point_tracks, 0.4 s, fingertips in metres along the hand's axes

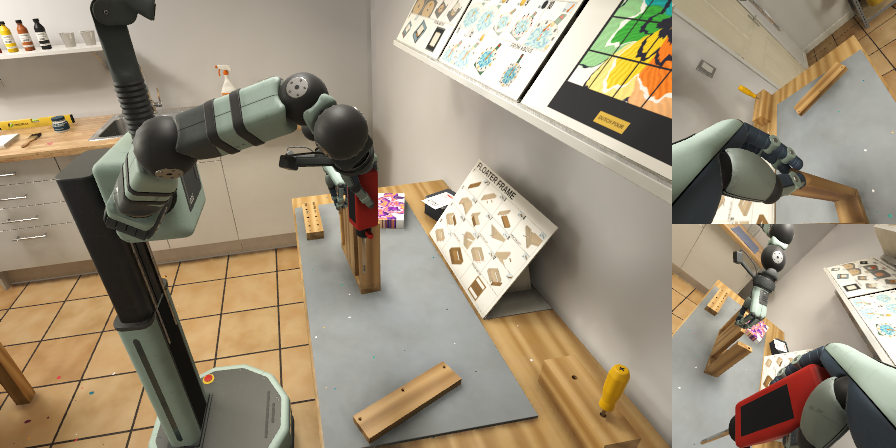R 34 -48 727, 9 76 64, 25 -64 72, 25, tips -17 18 96, 18 51 103, 6 61 105, -12 60 102. L 8 -51 1064, 6 85 53, -61 -39 69, 2, tips 13 -32 105, 20 -46 106, 6 -48 105, -8 -34 53. Base. Camera 816, -7 -85 -53
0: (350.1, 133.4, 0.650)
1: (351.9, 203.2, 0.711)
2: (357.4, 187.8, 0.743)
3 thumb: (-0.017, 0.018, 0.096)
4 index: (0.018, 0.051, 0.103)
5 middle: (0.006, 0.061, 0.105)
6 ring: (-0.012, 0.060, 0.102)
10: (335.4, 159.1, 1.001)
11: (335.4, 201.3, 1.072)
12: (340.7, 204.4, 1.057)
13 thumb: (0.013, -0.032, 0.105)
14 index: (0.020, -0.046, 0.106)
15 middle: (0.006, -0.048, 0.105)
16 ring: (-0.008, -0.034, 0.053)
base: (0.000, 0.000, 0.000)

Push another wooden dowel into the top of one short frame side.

0: (350.1, 132.5, 0.650)
1: (352.9, 199.8, 0.716)
2: (356.6, 189.6, 0.738)
3 thumb: (0.008, 0.064, 0.078)
4 index: (0.016, 0.031, 0.093)
5 middle: (0.005, 0.045, 0.099)
6 ring: (-0.010, 0.051, 0.099)
10: (367.1, 156.5, 0.997)
11: (365.4, 199.2, 1.068)
12: (370.8, 202.0, 1.053)
13 thumb: (0.013, -0.034, 0.104)
14 index: (0.020, -0.045, 0.106)
15 middle: (0.005, -0.046, 0.104)
16 ring: (-0.008, -0.034, 0.054)
